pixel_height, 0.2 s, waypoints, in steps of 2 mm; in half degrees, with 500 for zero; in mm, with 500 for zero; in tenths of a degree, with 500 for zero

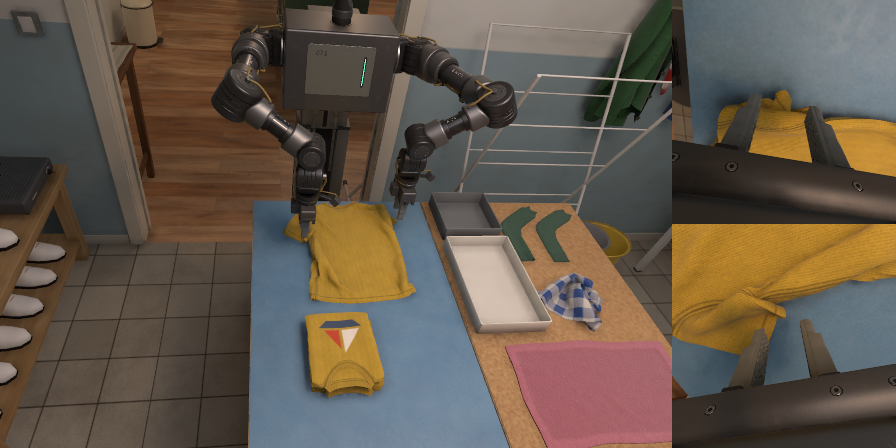R 12 999 1025, 0 100 0, 12 0 -99, 33. L 322 1008 1157, 0 100 0, 11 0 -99, 45. Base. Camera 1889, 8 68 73, 99 -11 0

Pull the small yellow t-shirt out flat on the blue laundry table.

R303228444500500500500 L398210439
